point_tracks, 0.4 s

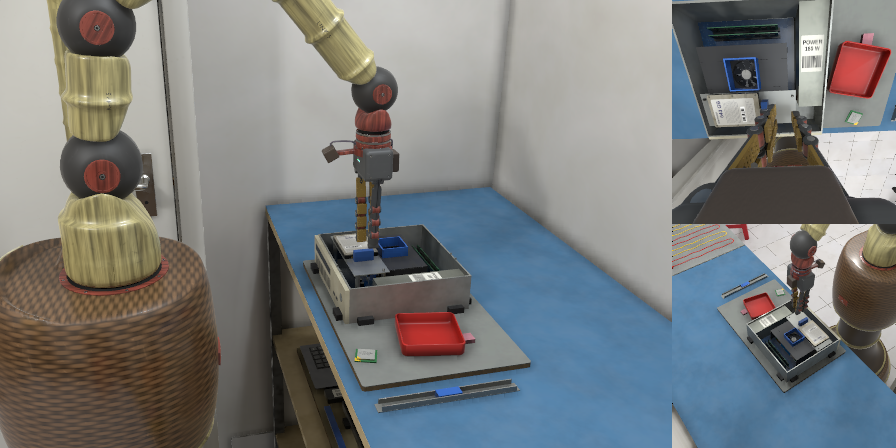R 66 20 1344, -1 93 38, 24 37 -90, 24. Camera 686, 1 -92 -39
0: (371.1, 173.9, 1.298)
1: (366.2, 229.2, 1.364)
2: (372.8, 238.0, 1.324)

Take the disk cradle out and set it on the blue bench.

0: (363.8, 176.8, 1.336)
1: (359.3, 230.2, 1.402)
2: (365.6, 239.0, 1.362)
